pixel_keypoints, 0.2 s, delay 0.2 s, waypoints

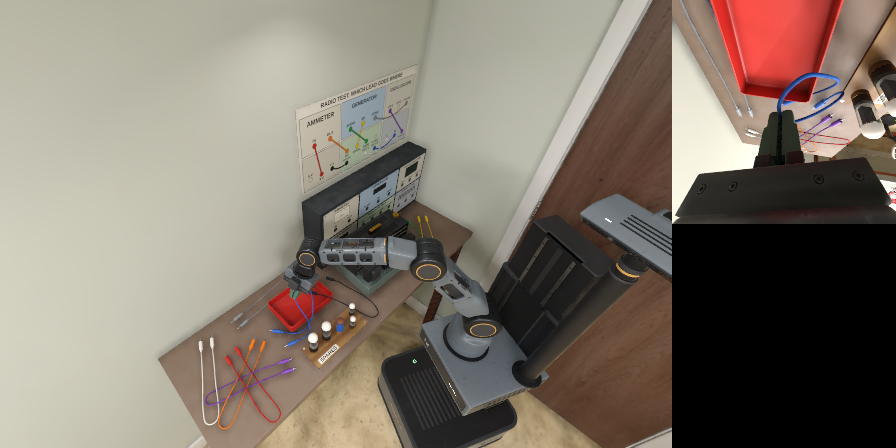R -132 227 1077, -29 77 57, 83 50 -25, 2. Base. Camera 1039, 1 -73 -68

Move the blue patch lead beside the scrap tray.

R470575581466610575469613577 B500500500
